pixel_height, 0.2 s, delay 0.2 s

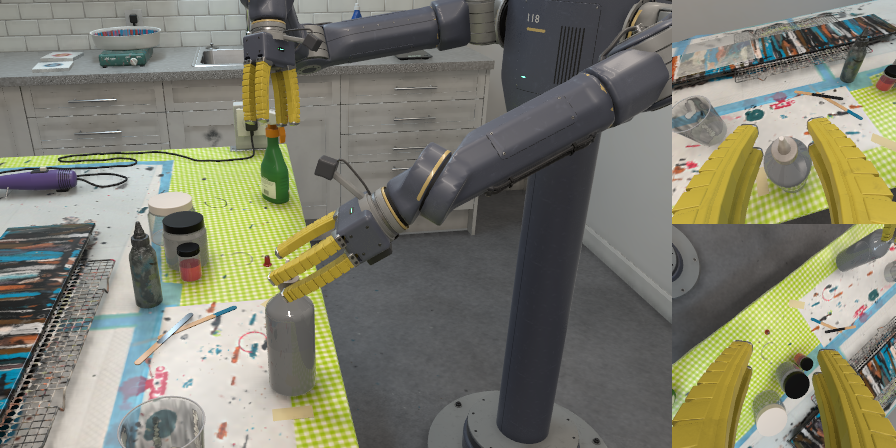R -119 326 1150, 4 93 -38, -56 -29 -78, 68. L -73 426 757, -83 55 3, 4 0 100, 52. Camera 610, 0 42 91, 100 1 0

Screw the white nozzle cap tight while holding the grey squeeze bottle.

R276129283515488506493 L305284166500500504551
